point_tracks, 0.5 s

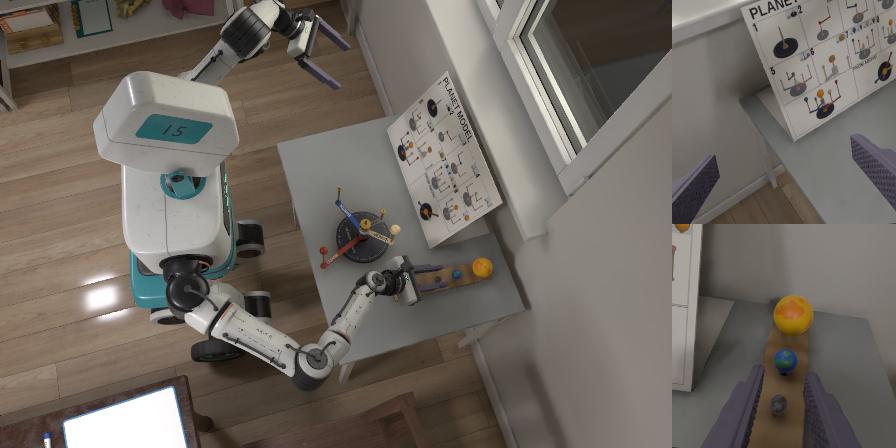R 296 148 1646, 80 -3 60, 28 90 -33, 39. L 12 -447 1646, 70 41 59, -20 90 -39, 128. Base. Camera 1646, 3 -35 -93
0: (408.8, 279.3, 1.574)
1: (436.1, 265.9, 1.655)
2: (443.2, 285.3, 1.636)
10: (308.3, 39.6, 1.575)
11: (333.9, 85.9, 1.617)
12: (344.2, 44.2, 1.674)
base: (0.000, 0.000, 0.000)

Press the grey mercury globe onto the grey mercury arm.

0: (407.9, 280.3, 1.590)
1: (435.4, 268.2, 1.670)
2: (441.6, 285.5, 1.653)
